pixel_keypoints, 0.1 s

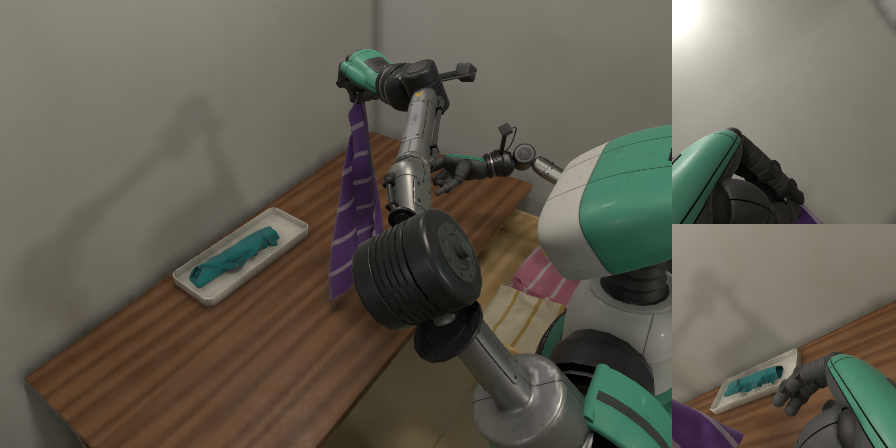R 224 -89 1240, -74 64 -21, -59 -48 65, 37, tips 15 21 124, 24 73 125, 7 72 125, -10 40 66, -21 39 59. L 39 -228 929, -28 29 92, 41 90 -16, 0, tips 16 -42 124, 24 -48 125, 6 -44 124, -10 -43 56, -22 -42 51. Base. Camera 1708, -4 -78 -62

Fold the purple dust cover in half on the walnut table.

R628396500603451498584433502t500500500i500500500m500501501r500501499l501500500 L546247500t503471486i495514493m499512493r500501500l501501500 B500500500
